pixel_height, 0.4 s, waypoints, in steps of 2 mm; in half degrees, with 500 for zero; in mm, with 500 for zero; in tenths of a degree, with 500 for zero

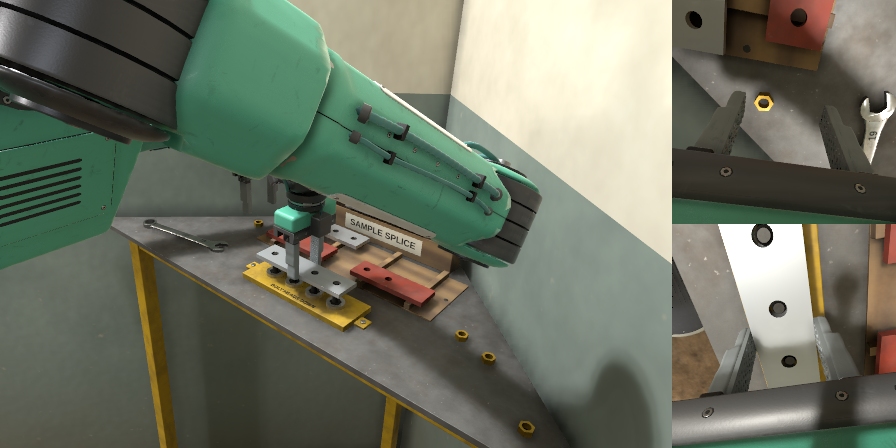R -35 491 806, -1 100 -1, 63 1 78, 50. L -147 481 1049, 0 100 0, -63 0 -78, 64. Base. Camera 1403, 2 45 89, 100 -4 0

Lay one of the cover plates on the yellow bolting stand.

R304274446500499499491 L259202461 B500500500
